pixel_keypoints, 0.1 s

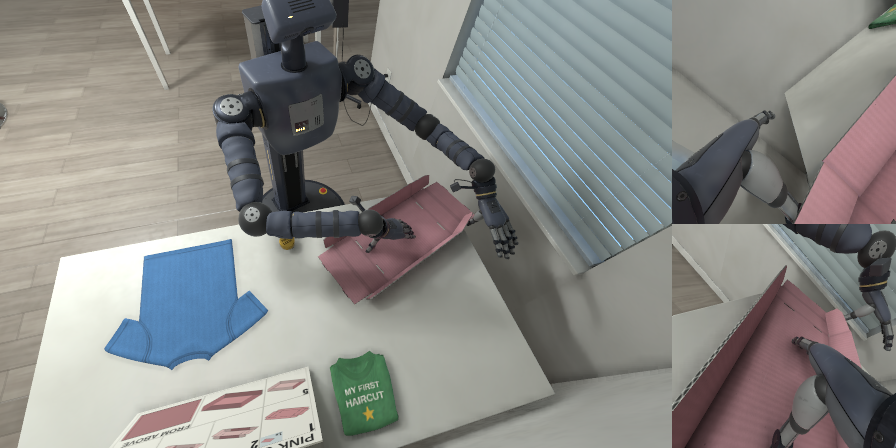R 165 51 1036, -5 54 84, 86 -40 31, 96, tips 2 -29 113, 25 135 106, 3 143 112, -16 136 106, -37 122 88. L 479 49 999, 5 76 65, -28 -61 74, 96, tips 17 29 115, 25 -137 104, 4 -144 110, -17 -139 104, -37 -122 87. Base. Camera 1677, 5 -53 -85

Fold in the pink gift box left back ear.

R554497510532536508560516510t497503501i500500500m496493505r500500500l500500501 L651472502630498502652533503t500504497i500500500m500501500r500500500l500500500 B500500500
